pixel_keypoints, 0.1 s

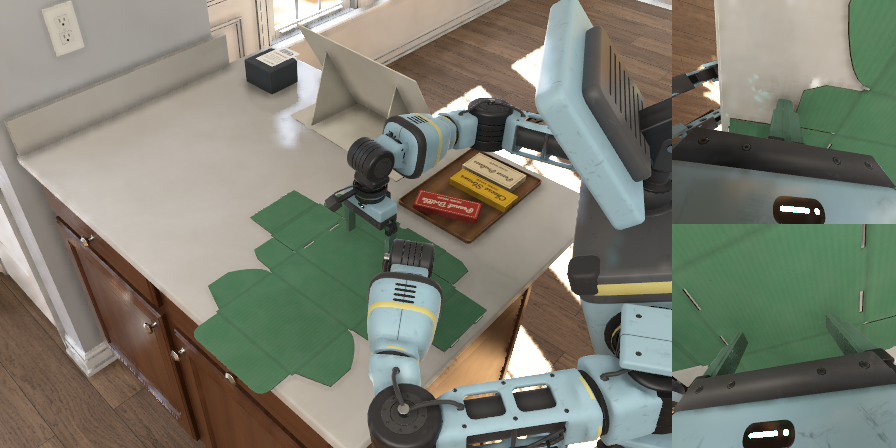R 72 32 1359, 2 75 66, -65 -49 58, 110. L 127 218 1196, 0 75 66, -73 -45 51, 0. Base. Camera 969, 0 -75 -66

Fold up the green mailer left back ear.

R513464518535548520491506514 L570613505561670505569678505 B500500500
